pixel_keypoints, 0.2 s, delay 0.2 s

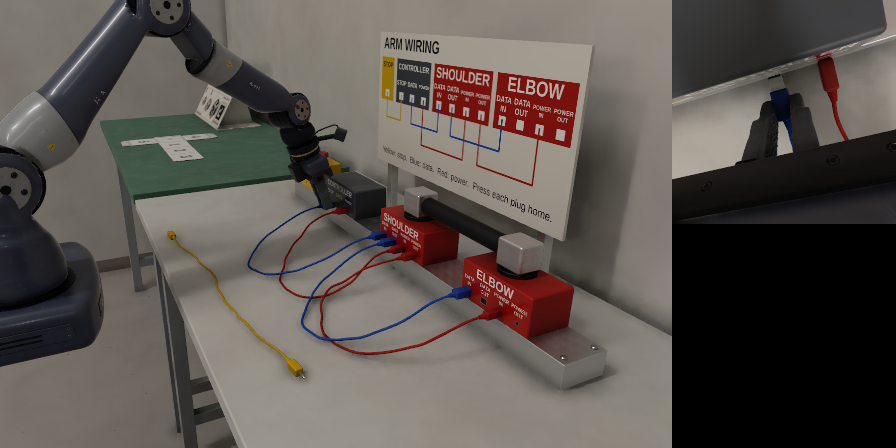R -24 -49 1251, 32 82 47, 43 32 -85, 15. Base. Camera 467, 0 -93 -36

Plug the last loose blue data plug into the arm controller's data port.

R475395504491463499494466509
